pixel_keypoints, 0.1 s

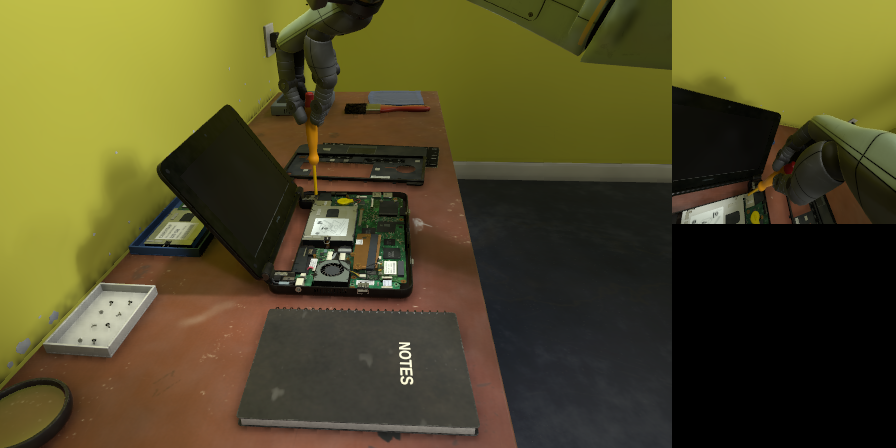R -35 -160 680, 2 83 56, -68 -40 61, 3, tips 20 45 148, 31 66 150, 7 69 150, -14 52 67. Camera 359, -4 -87 -49

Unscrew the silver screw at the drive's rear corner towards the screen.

R467201499477337499472331499t500516494i497491497m500491496r500500500
